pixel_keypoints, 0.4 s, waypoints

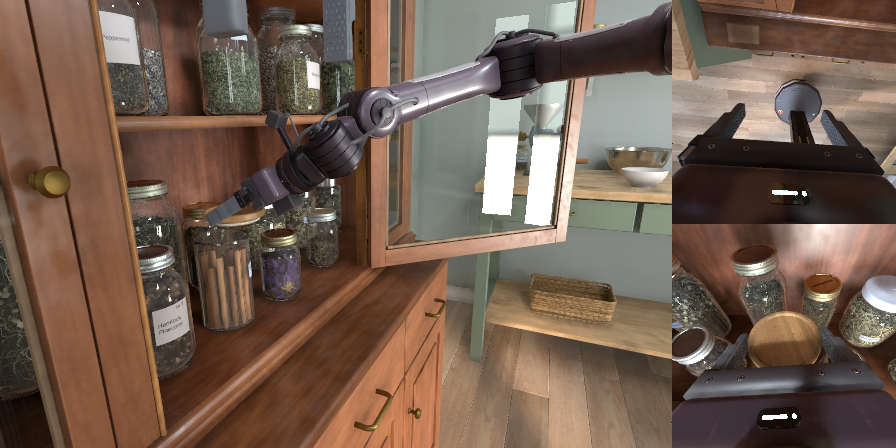R -167 -24 669, -79 40 46, 39 -24 89, 101. L -27 -120 247, 3 97 25, 47 -24 85, 110. Camera 342, -2 -97 -26

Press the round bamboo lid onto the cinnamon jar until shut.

R438444479363505488405482474 L446058497504233498382175497
